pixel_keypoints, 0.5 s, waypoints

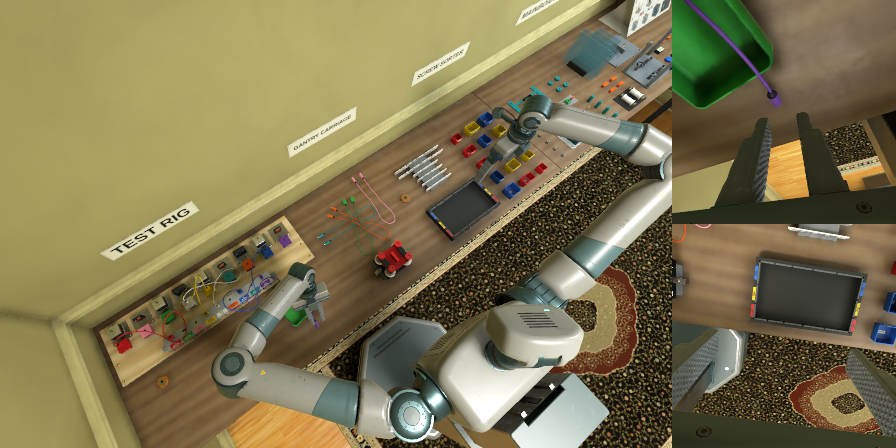R 519 -185 1119, 0 40 92, 81 -54 24, 128. L -69 349 1246, 16 72 67, 93 -34 15, 27. Base. Camera 1353, 0 -40 -92

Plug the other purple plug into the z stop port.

R672382500 L473620532486640532476649531 B500500500
